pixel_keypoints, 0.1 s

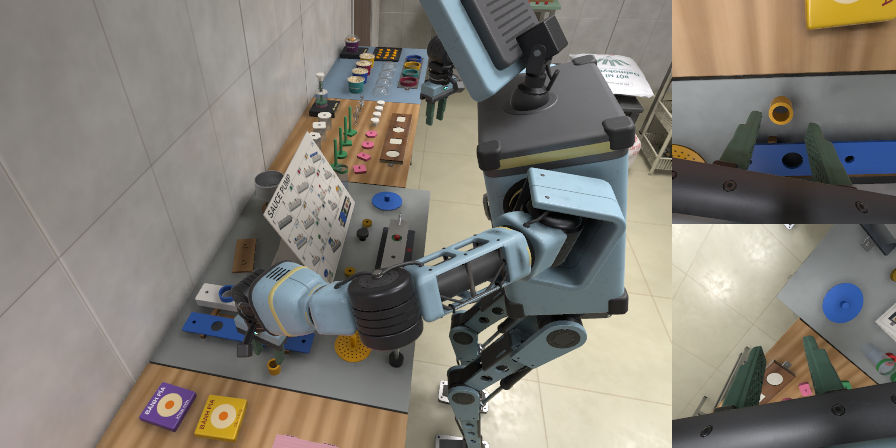R 307 -329 1366, 2 76 65, -76 44 -48, 40. L -149 290 981, 3 76 64, -89 -28 37, 46. Base. Camera 916, -3 -77 -64

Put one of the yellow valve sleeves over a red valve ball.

R602286500 L428652519424692517448709518
